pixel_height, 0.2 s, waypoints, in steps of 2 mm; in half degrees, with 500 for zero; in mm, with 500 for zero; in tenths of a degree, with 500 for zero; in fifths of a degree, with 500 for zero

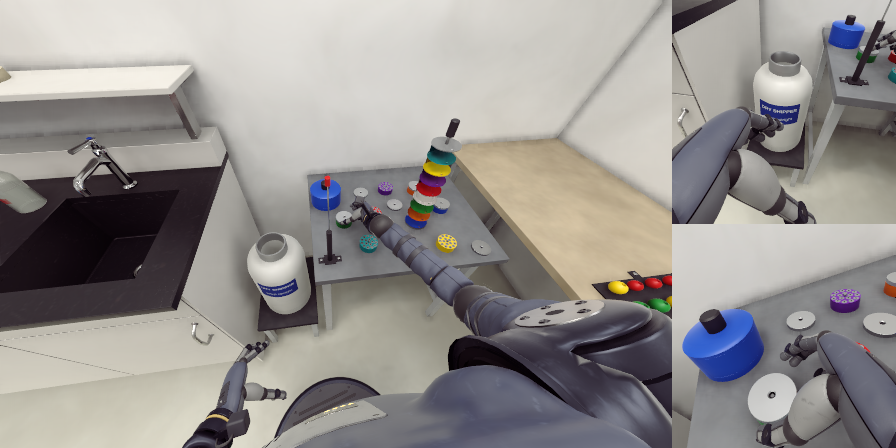R 50 636 605, -66 67 34, 46 0 89, 80, tips 15 -1 124, 24 94 125, 7 94 125, -10 41 66, -22 39 60. L -151 625 91, 55 77 33, 52 0 -85, 96, tips 15 12 123, 21 -106 124, 4 -106 125, -13 -107 122, -28 -104 102. Base. Head -21 49. Camera 1135, 0 75 66, 100 0 0

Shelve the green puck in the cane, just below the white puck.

R346216242500500500501t500499500i500500500m499501501r500500500l500500500 L271368255 B500500500
